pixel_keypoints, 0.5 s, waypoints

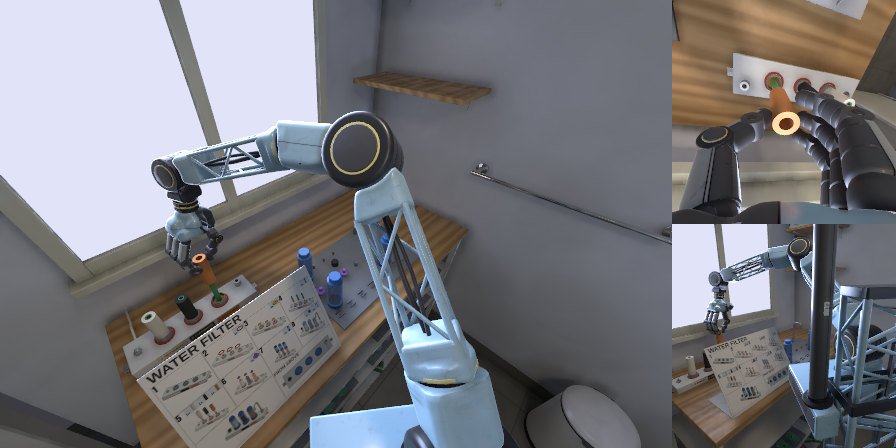R -405 104 760, -10 83 54, -59 39 -71, 31, tips 0 -27 176, 30 23 178, 0 27 178, -30 24 178. Base. Camera 1637, 0 -77 -64

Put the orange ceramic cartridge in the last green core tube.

R357506513370550505359559519t500503499i500500500m500496499r500500500 B500500500
